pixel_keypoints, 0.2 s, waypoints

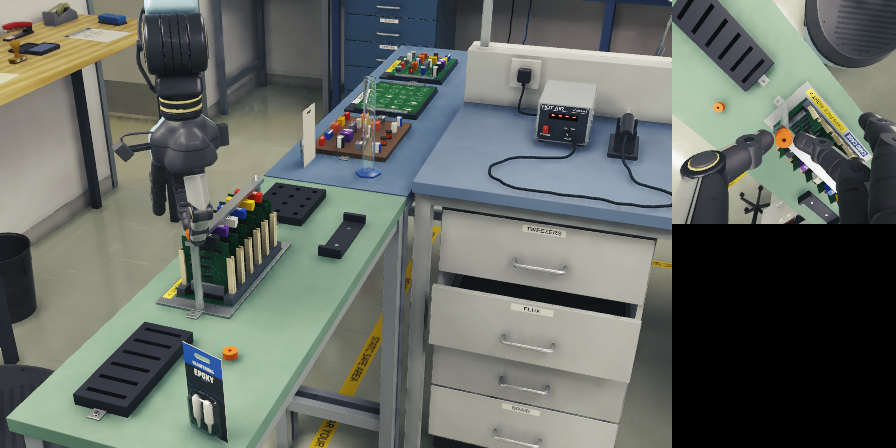R -218 1 1242, 1 90 45, -41 -40 82, 22, tips 0 -24 175, 30 95 176, 0 21 178, -30 95 176. Camera 1470, 0 -89 -46

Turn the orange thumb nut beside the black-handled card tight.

R349388499364507500348491499t500500500i500523486m500501500r500520489
